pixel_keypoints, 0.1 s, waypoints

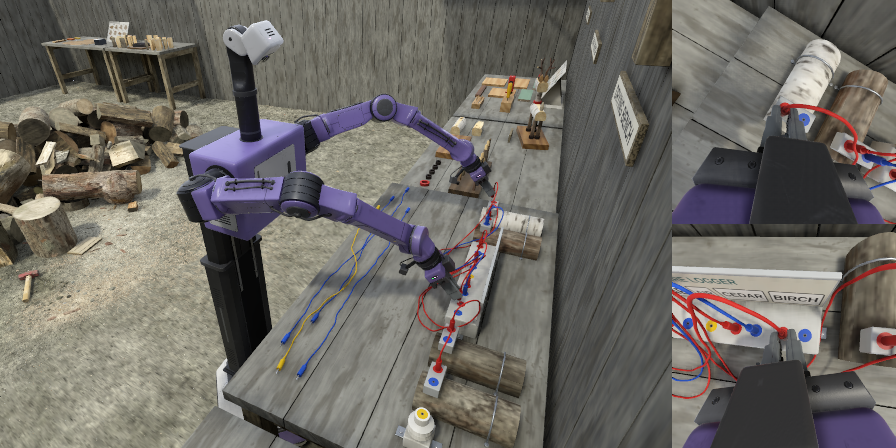R 335 191 1151, 62 72 31, -19 53 -83, 11. L 592 -126 1580, 63 69 36, -10 53 -84, 12. Base. Camera 883, -2 -85 -53

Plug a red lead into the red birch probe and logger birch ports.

R597557503621598499621605507 L639417498655454501654450495 B500500500
